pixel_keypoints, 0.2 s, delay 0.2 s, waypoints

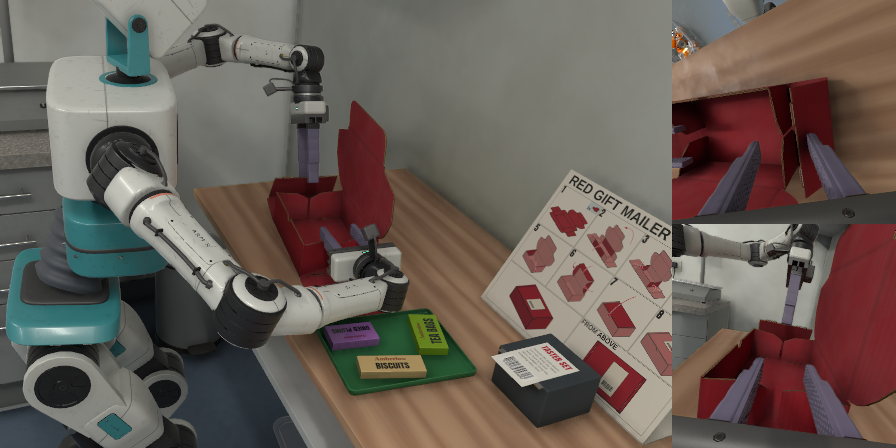R 7 18 1443, -32 -37 87, 95 -10 30, 53. L -62 -107 1620, 1 99 13, -30 -13 94, 62. Base. Camera 748, 10 -89 -45

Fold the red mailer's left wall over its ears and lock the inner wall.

R525568497485537498523531500 L464332537461408533469410541 B500500500
